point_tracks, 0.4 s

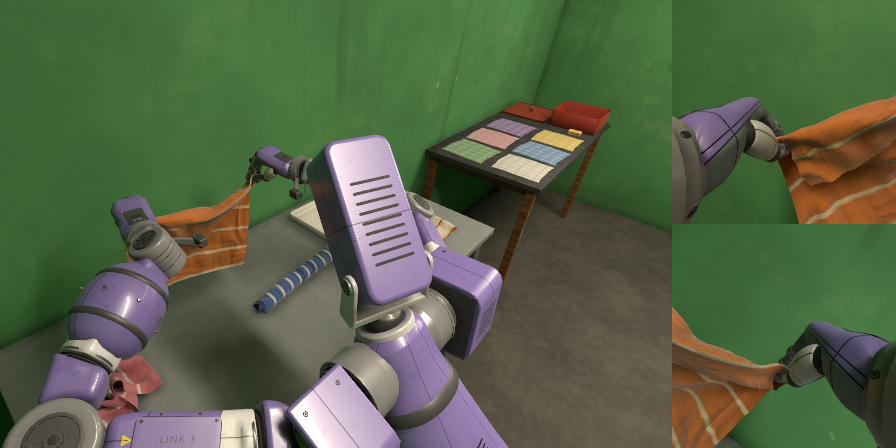R -217 -122 1033, -64 36 68, -57 -81 -11, 0, tips 15 40 125, 21 51 126, 4 49 125, -12 47 122. L -418 3 836, -47 27 84, 42 91 -5, 0, tips 13 -46 123, 21 -52 126, 2 -47 124, -12 -47 122. Base. Camera 1702, 5 -83 -56
0: (276.4, 153.6, 0.951)
1: (253.7, 179.0, 1.034)
2: (249.1, 172.6, 1.031)
3: (0.015, 0.040, 0.125)
4: (0.021, 0.051, 0.126)
5: (0.004, 0.049, 0.125)
6: (-0.012, 0.047, 0.122)
10: (139.5, 207.0, 0.736)
11: (138.1, 228.5, 0.836)
12: (134.4, 219.9, 0.837)
13: (0.013, -0.046, 0.123)
14: (0.021, -0.052, 0.126)
15: (0.002, -0.047, 0.124)
16: (-0.012, -0.047, 0.122)
base: (0.000, 0.000, 0.000)

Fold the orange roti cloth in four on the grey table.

0: (276.8, 153.8, 0.953)
1: (254.2, 179.2, 1.035)
2: (249.6, 172.8, 1.033)
3: (0.019, 0.076, 0.107)
4: (0.018, 0.029, 0.116)
5: (0.005, 0.040, 0.120)
10: (139.6, 205.9, 0.736)
11: (137.5, 227.5, 0.836)
12: (133.8, 218.8, 0.837)
13: (0.020, -0.076, 0.107)
14: (0.019, -0.030, 0.116)
15: (0.004, -0.040, 0.120)
16: (-0.012, -0.048, 0.122)
